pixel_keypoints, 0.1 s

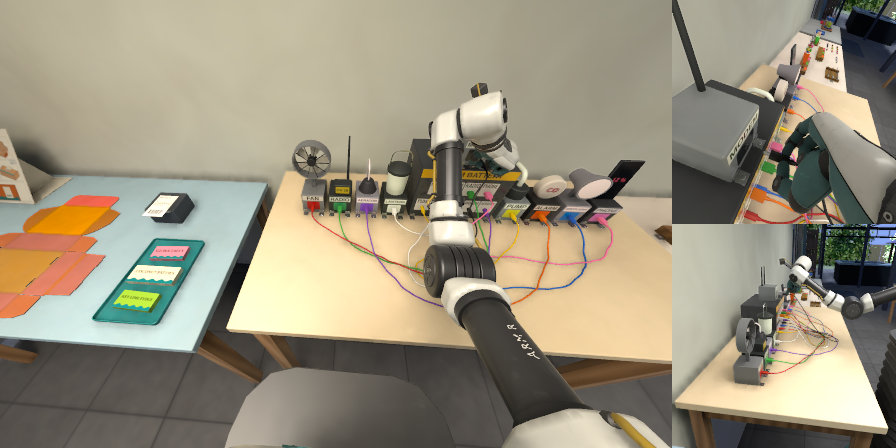R 402 -154 620, 4 33 94, 100 6 -6, 0, tips 17 35 106, 19 57 108, 7 45 63, -10 43 56, -22 41 51. Base. Camera 582, -1 -68 -74

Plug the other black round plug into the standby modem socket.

R668366527638411521642412522t502519489i504482488m500500500r500500500l501499501 B500500500
